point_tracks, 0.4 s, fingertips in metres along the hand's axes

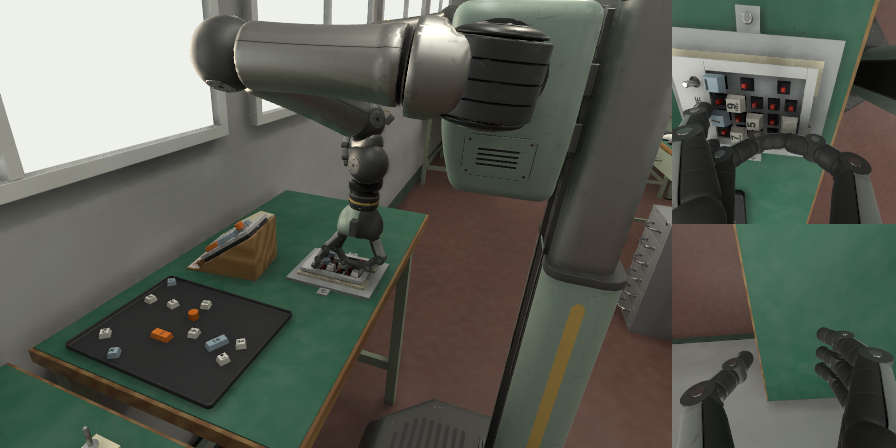R 68 -194 1175, -2 91 41, -38 37 -84, 72, tips 0 -45 145, 23 44 147, 0 44 147, -23 44 147. L 41 96 866, -9 90 42, 92 23 -31, 0, tips 0 9 127, 23 -83 143, 0 -5 130, -23 -83 143. Base. Camera 479, 3 -91 -41
0: (360.3, 113.9, 1.125)
1: (363.4, 152.6, 1.214)
2: (352.9, 160.0, 1.136)
3 thumb: (0.000, -0.045, 0.145)
4 index: (0.023, 0.044, 0.147)
5 middle: (0.000, 0.044, 0.147)
6 ring: (-0.023, 0.044, 0.147)
10: (360.6, 216.9, 0.815)
11: (358.7, 269.1, 0.863)
12: (350.0, 266.5, 0.869)
13 thumb: (0.000, 0.009, 0.127)
14 index: (0.023, -0.083, 0.143)
15 middle: (0.000, -0.005, 0.130)
16 ring: (-0.023, -0.083, 0.143)
base: (0.000, 0.000, 0.000)

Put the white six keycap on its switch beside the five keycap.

0: (360.1, 113.6, 1.124)
1: (363.3, 152.3, 1.212)
2: (352.7, 159.8, 1.135)
5 middle: (0.000, 0.045, 0.146)
6 ring: (-0.023, 0.045, 0.148)
10: (323.7, 209.5, 0.763)
11: (329.5, 266.1, 0.811)
12: (307.9, 263.0, 0.814)
13 thumb: (0.000, 0.022, 0.130)
14 index: (0.023, -0.103, 0.129)
15 middle: (0.000, -0.020, 0.131)
16 ring: (-0.023, -0.102, 0.129)
